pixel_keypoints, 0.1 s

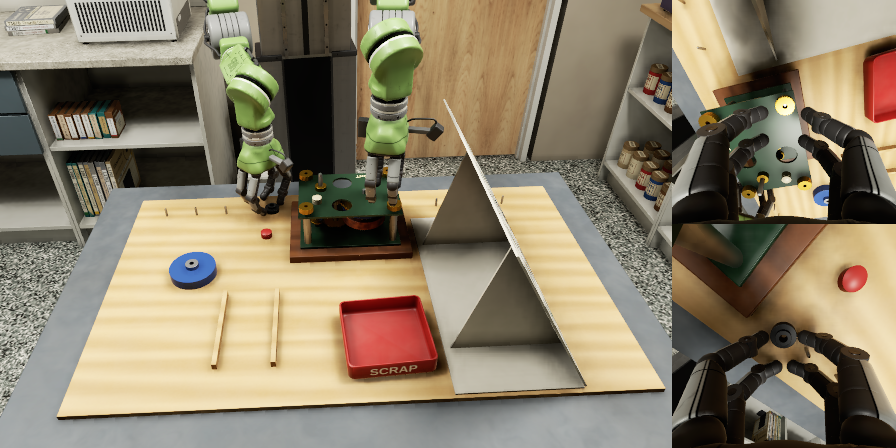R -149 -48 1164, 2 79 62, -67 46 -58, 31, tips 19 -24 146, 18 23 146, -18 10 142, -18 -10 142. L 87 -63 984, 1 79 62, -21 60 -77, 36, tips 18 26 147, 18 -26 147, -18 -26 147, -18 26 147. Base. Camera 698, -2 -79 -61

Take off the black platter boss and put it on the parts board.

R424392500440456502418474498t500498500i500507500m500514503r500486503 L550357500545460498550433502t500500500i500500500m500500500r500500500 B500500500
